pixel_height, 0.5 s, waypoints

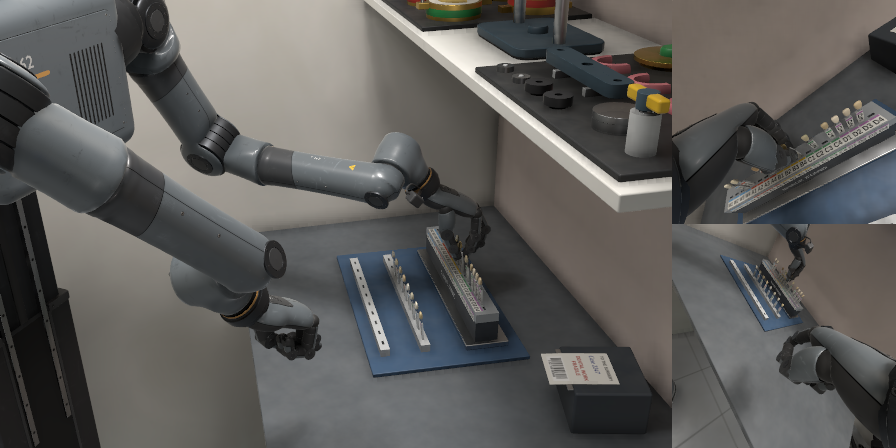R -94 647 882, 1 100 0, 78 0 62, 0, tips 36 77 95, 30 110 121, 6 41 65, -13 37 59. L 203 687 1274, 6 100 1, -98 6 -20, 8, tips 24 -40 124, 24 -53 123, 6 -76 125, -15 -76 121. Base. Camera 804, -2 44 90, 100 4 0

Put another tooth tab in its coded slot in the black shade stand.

R284365158i500500500m500500500r500500500 L461255104499500505492t501490496i499512494m500500500r500500500 B500500501
